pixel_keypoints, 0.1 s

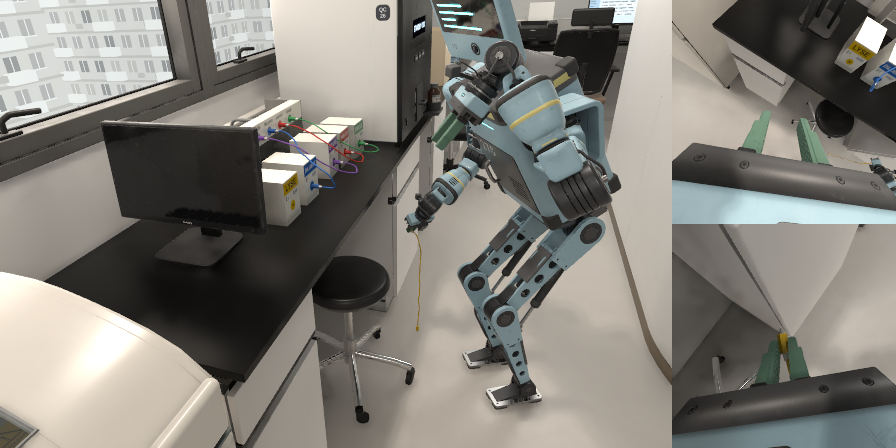R 325 22 2083, -23 47 85, 90 -22 37, 13. L 234 -188 1083, -57 73 38, 0 -46 89, 38. Base. Camera 1504, -6 -89 -45

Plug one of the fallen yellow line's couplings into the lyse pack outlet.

R592475496579497497583496495 L638308500 B500500500
